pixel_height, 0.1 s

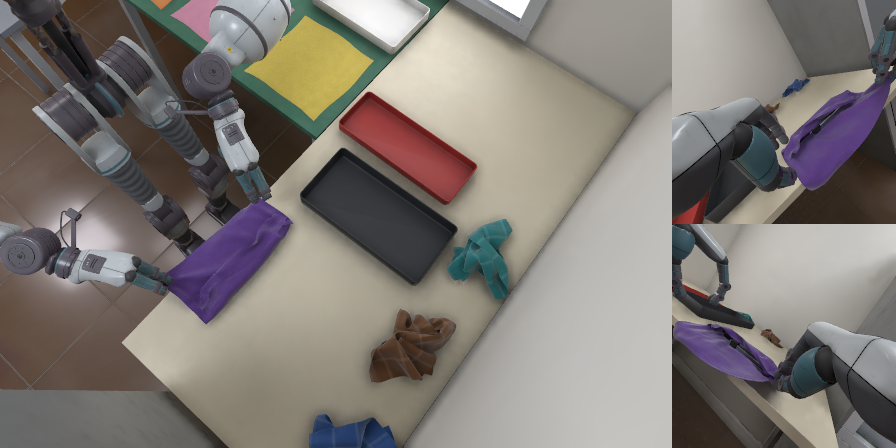R -375 988 224, 57 81 -16, 77 -59 -23, 0, tips 21 49 154, 31 63 155, 7 58 153. L -189 961 442, 15 95 -27, -49 31 81, 45, tips 21 -25 153, 30 -91 154, 6 -91 155. Base. Camera 1047, 0 94 34, 100 0 0

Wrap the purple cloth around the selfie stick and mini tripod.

R161283068501502506500t503521493i498485495m500498499 L251185086500500500501t500500500i500500500m500500500 B500500500
